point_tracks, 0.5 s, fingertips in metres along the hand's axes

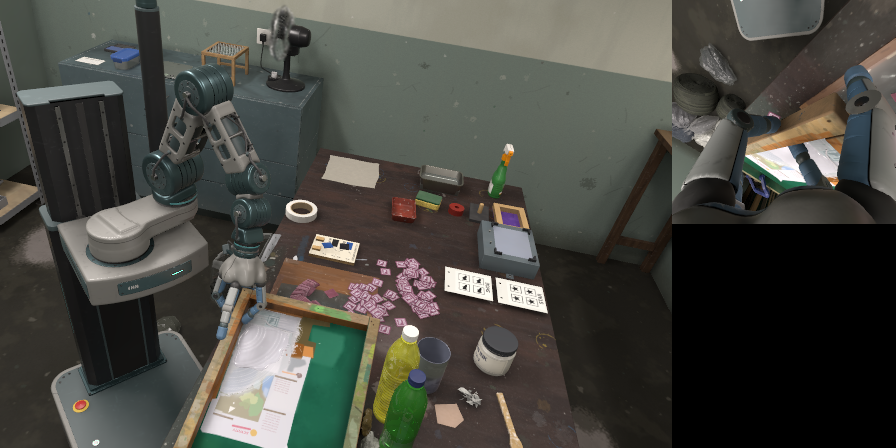R -239 221 1207, -17 95 27, 97 21 -10, 20, tips 0 -19 156, 105 0 152, 0 20 157, -104 0 152. Camera 1006, 12 -81 -57
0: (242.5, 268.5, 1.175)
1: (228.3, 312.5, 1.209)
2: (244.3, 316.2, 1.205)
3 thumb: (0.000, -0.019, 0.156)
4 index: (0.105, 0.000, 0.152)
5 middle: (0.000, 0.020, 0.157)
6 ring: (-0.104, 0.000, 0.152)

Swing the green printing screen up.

0: (240.9, 242.2, 1.112)
1: (225.2, 293.1, 1.121)
2: (236.2, 295.7, 1.118)
3 thumb: (0.000, 0.002, 0.144)
4 index: (0.098, 0.000, 0.156)
5 middle: (0.000, -0.012, 0.135)
6 ring: (-0.098, 0.000, 0.156)
